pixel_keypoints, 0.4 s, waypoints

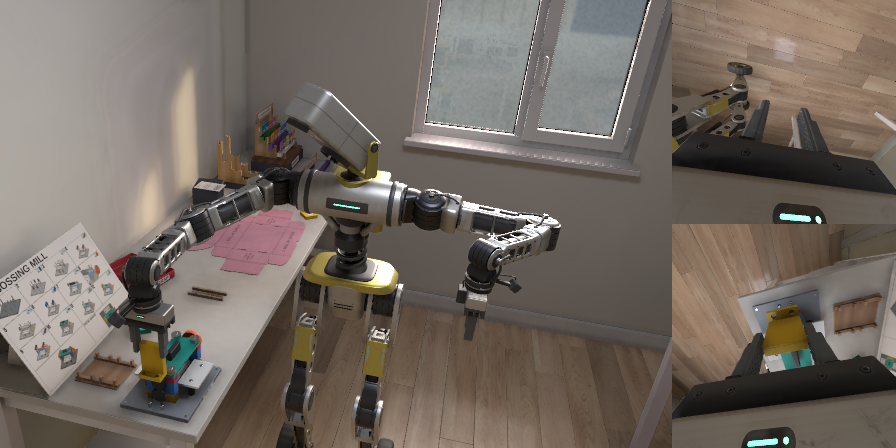R -425 286 1352, -6 89 45, -97 -17 20, 55. L 324 256 1438, -8 89 44, -24 42 -88, 40. Base. Camera 1072, 6 -90 -44

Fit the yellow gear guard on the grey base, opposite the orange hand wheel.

R311655518328722518303713516 L640593500631665501632644500 B500500500
